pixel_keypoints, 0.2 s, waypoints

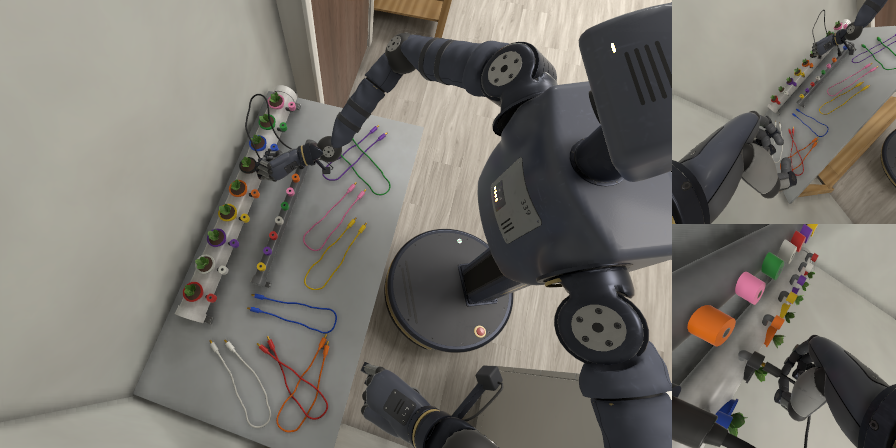R -232 -187 1101, -86 -36 36, -47 84 -27, 0, tips 17 36 106, 19 54 108, 6 43 73, -10 40 65, -21 39 59. L 92 281 644, 5 33 94, 83 51 -22, 11, tips 17 -29 106, 17 -66 108, 6 -43 74, -10 -40 66, -22 -39 60. Base. Camera 1106, -5 -33 -94

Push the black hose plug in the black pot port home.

R454424500424399501419411499t503519488i504482487m500500498r500500497l501501497 L558749500560748499543730501t500500500i500500500m500500500r500500500l500500500 B500500500
